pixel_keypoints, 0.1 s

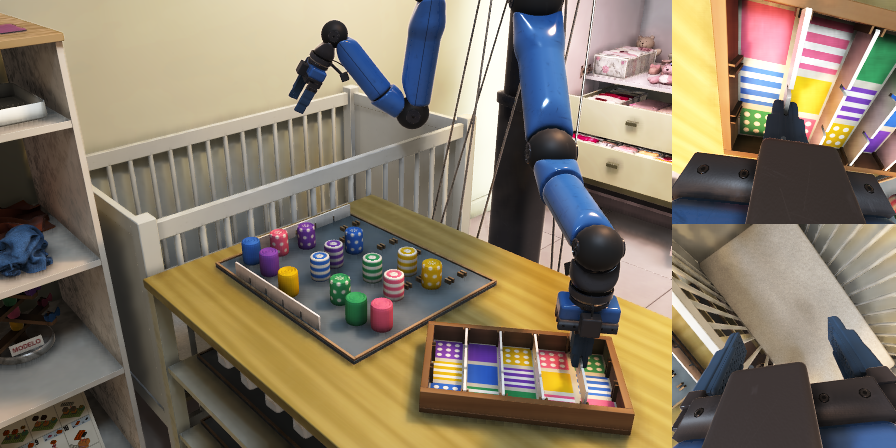R -114 -363 1928, -49 77 40, -21 -56 80, 94. L 428 235 1149, 4 88 47, -98 -6 18, 3. Base. Camera 1555, -3 -90 -43

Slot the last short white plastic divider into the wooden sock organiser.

R480263500 L749621509733704505744705506 B500500500
